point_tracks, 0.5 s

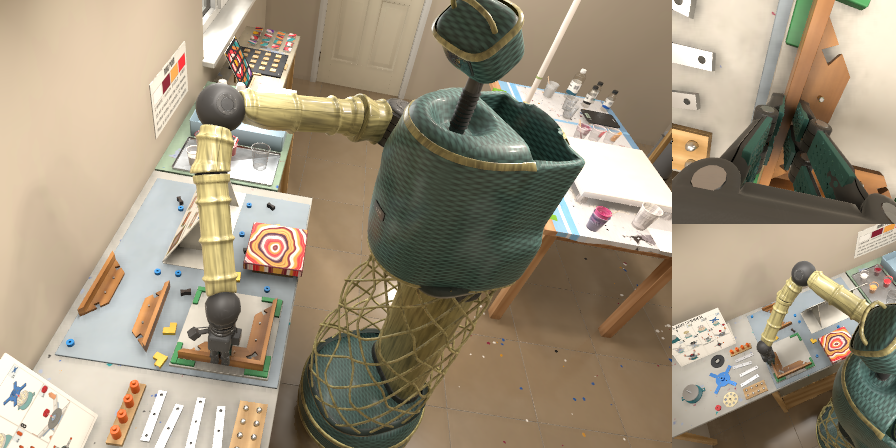R -319 367 1300, -18 71 68, 8 -68 73, 11. Base. Camera 2067, 16 -71 -68
0: (221.1, 331.4, 1.218)
1: (218.8, 360.1, 1.288)
2: (221.7, 350.0, 1.311)
base: (0.000, 0.000, 0.000)

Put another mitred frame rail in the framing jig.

0: (220.6, 333.5, 1.222)
1: (219.3, 360.2, 1.297)
2: (221.1, 353.9, 1.312)
